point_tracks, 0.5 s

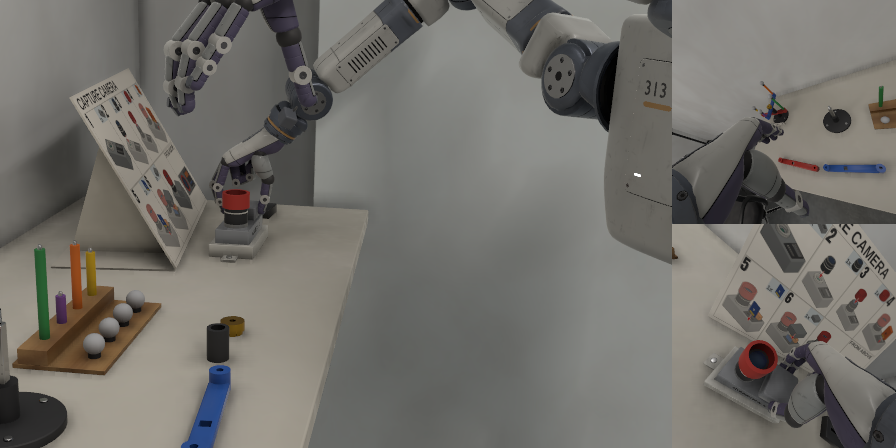R -159 -32 1506, -4 96 27, -99 -7 9, 46, tips 15 17 124, 24 77 125, 6 77 125, -10 43 56, -22 41 51. L -78 -111 754, -4 96 27, 90 -9 43, 96, tips 15 12 123, 21 -106 124, 4 -106 125, -13 -107 122, -28 -104 102. Camera 447, 4 -96 -27
0: (243.4, 135.4, 1.474)
1: (261.1, 205.8, 1.503)
2: (223.6, 203.2, 1.509)
3: (0.015, 0.017, 0.124)
4: (0.024, 0.077, 0.125)
5: (0.006, 0.077, 0.125)
6: (-0.010, 0.043, 0.056)
7: (-0.022, 0.041, 0.051)
10: (245.2, -52.1, 0.721)
11: (305.3, 92.5, 0.779)
12: (178.0, 95.7, 0.728)
13: (0.015, 0.012, 0.123)
14: (0.021, -0.106, 0.124)
15: (0.004, -0.106, 0.125)
16: (-0.013, -0.107, 0.122)
17: (-0.028, -0.104, 0.102)

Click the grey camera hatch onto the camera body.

0: (243.1, 146.7, 1.481)
1: (256.9, 216.3, 1.510)
2: (228.0, 214.5, 1.515)
3: (0.018, 0.056, 0.111)
4: (0.021, 0.057, 0.121)
5: (0.005, 0.057, 0.119)
7: (-0.021, 0.041, 0.052)
10: (242.7, -51.1, 0.723)
11: (303.0, 93.2, 0.780)
12: (175.9, 96.5, 0.730)
